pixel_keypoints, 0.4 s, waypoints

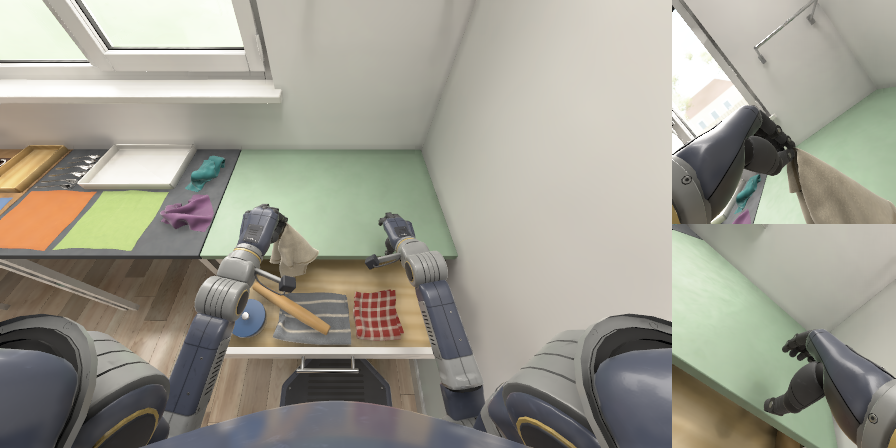R 152 42 693, -3 27 96, -10 -96 27, 80, tips 15 0 124, 21 94 126, 3 95 125, -13 95 122, -27 94 107. L -141 -9 576, 13 -15 98, -13 98 16, 0, tips 17 -39 123, 23 -49 125, 5 -41 122, -12 -54 120, -28 -49 109. Base. Head 0 54. Camera 1496, 0 -58 -81

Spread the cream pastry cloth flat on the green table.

R559504502550545500545494503t500500500i500500500m500500500r500500500l500502500 L434473560452475548453465549t501478490i495516493m500501499r500499500l500499500 B500500500
